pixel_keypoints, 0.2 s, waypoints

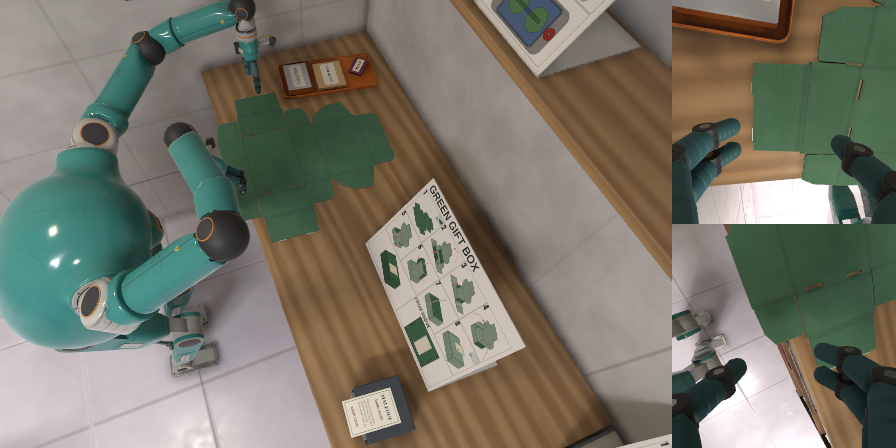R -287 -90 1168, 22 41 89, 97 -15 -17, 59, tips 0 -42 146, 12 34 147, -12 34 147. L -258 -460 1393, -1 56 83, 31 79 -53, 79, tips 0 51 145, 12 -46 147, -12 -46 147. Base. Camera 1979, 3 -47 -88

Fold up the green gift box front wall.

R365414517377448517400452509t500504499i500496499m500496499 L424229513432292514427267510t500498500i500498500m500498500 B500500500
